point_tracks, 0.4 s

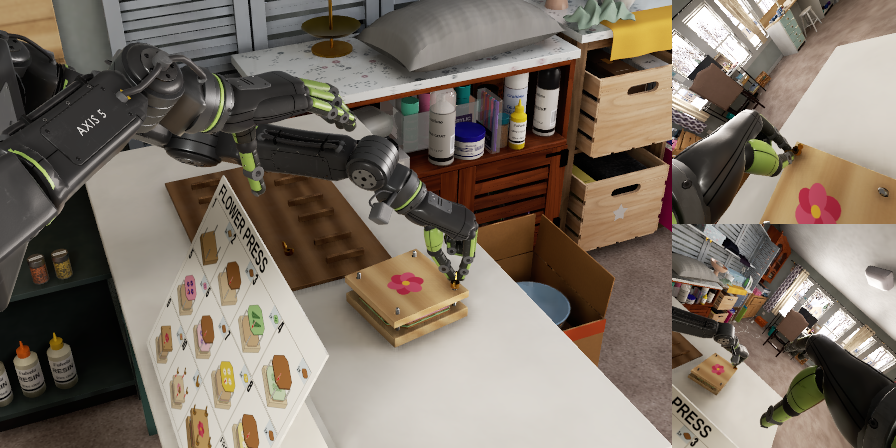R -45 -83 973, 37 61 70, 71 -67 22, 96, tips 15 -12 123, 21 106 124, 4 107 125, -13 107 122, -28 105 102. L 186 75 1350, 17 84 52, -97 6 21, 0, tips 17 -41 124, 17 -53 126, 6 -45 63, -10 -43 56, -22 -41 51. Base. Camera 870, -4 -84 -54
0: (248.1, 70.2, 0.889)
1: (257.4, 183.6, 0.960)
2: (331.5, 115.7, 0.986)
3: (0.015, -0.012, 0.123)
4: (0.021, 0.106, 0.124)
5: (0.004, 0.107, 0.125)
6: (-0.013, 0.107, 0.122)
7: (-0.028, 0.105, 0.102)
10: (447.0, 205.8, 1.288)
11: (448.3, 271.6, 1.352)
12: (461.2, 271.0, 1.348)
13: (0.017, -0.041, 0.124)
14: (0.017, -0.053, 0.126)
15: (0.006, -0.045, 0.063)
16: (-0.010, -0.043, 0.056)
17: (-0.022, -0.041, 0.051)
base: (0.000, 0.000, 0.000)

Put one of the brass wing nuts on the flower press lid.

0: (247.3, 69.9, 0.889)
1: (256.7, 183.4, 0.960)
2: (330.9, 115.6, 0.986)
3: (0.014, -0.012, 0.123)
5: (0.004, 0.106, 0.125)
7: (-0.029, 0.105, 0.102)
10: (447.1, 207.3, 1.288)
11: (448.2, 273.0, 1.353)
12: (461.1, 272.3, 1.349)
13: (0.019, -0.053, 0.119)
14: (0.019, -0.039, 0.120)
16: (-0.010, -0.042, 0.056)
17: (-0.021, -0.042, 0.051)
